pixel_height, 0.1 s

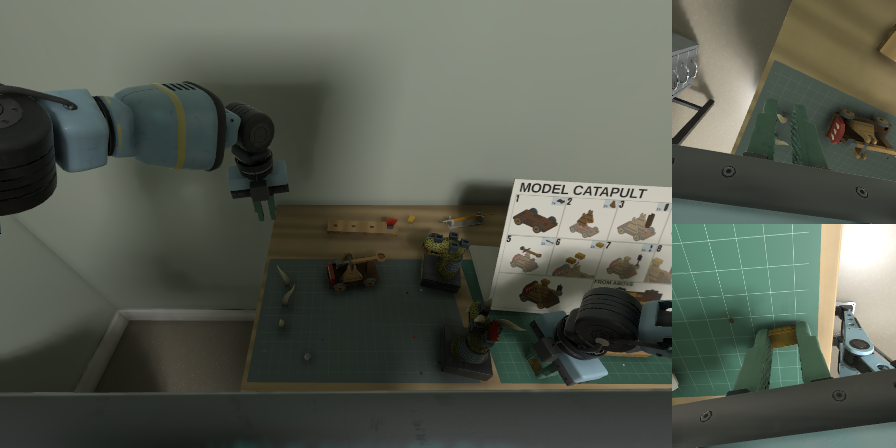R 404 629 203, 0 100 1, 15 1 -99, 24. L -153 469 469, -1 100 0, 98 1 20, 15. Base. Camera 642, 0 73 68, 100 0 0

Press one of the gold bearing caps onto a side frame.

R540361028500500500476
